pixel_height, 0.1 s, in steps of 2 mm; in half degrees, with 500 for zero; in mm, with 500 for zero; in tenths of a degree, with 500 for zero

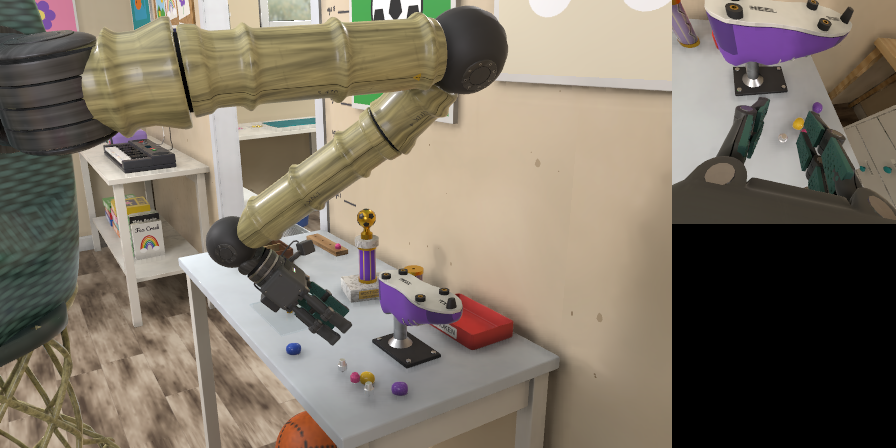R -20 481 979, 72 69 5, 6 0 -100, 48. Base. Camera 1344, -1 29 96, 100 3 0

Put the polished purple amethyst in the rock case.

R356333428500504500500 B500500500
